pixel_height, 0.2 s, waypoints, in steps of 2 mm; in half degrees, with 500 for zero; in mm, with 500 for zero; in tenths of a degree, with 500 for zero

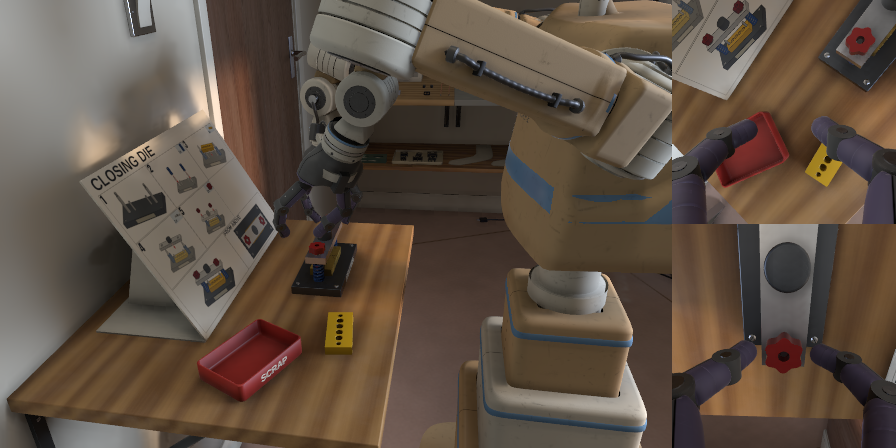R -28 434 956, 0 100 0, -98 0 20, 40, tips 0 -29 146, 0 28 146. L -63 350 729, -41 88 23, 84 27 46, 40, tips 0 29 146, 0 -28 147. Base. Camera 1301, -2 43 90, 100 4 0

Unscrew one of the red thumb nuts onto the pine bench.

R330215434500500500481t500509499i500489498 L302228476500500500499i500500500 B500500500
